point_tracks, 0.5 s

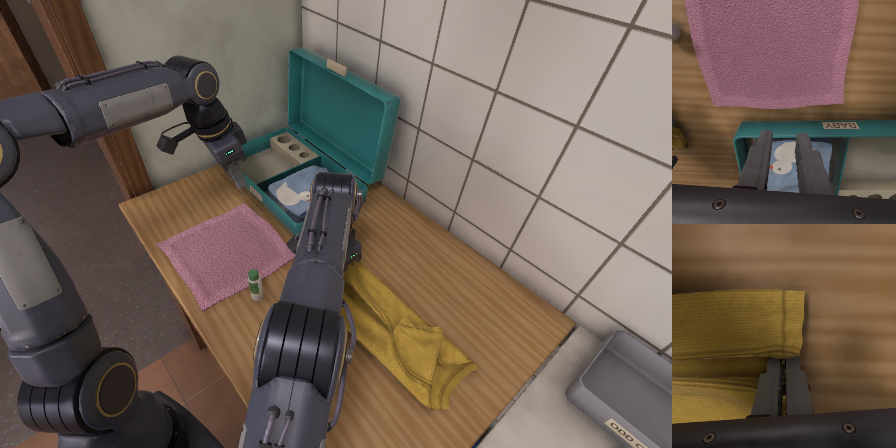R -5 106 821, -1 72 69, -68 -51 53, 3. L -205 -95 794, 14 62 77, -55 -60 58, 20. Base. Camera 670, 3 -71 -71
0: (333.0, 233.1, 0.739)
1: (336.5, 275.6, 0.815)
2: (329.2, 269.3, 0.828)
10: (214.3, 130.6, 0.701)
11: (232.8, 172.0, 0.806)
12: (240.5, 182.3, 0.782)
base: (0.000, 0.000, 0.000)

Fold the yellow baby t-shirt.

0: (333.7, 231.1, 0.734)
1: (336.5, 273.6, 0.812)
2: (330.2, 268.2, 0.822)
10: (214.3, 130.6, 0.701)
11: (232.7, 172.0, 0.806)
12: (240.5, 182.3, 0.782)
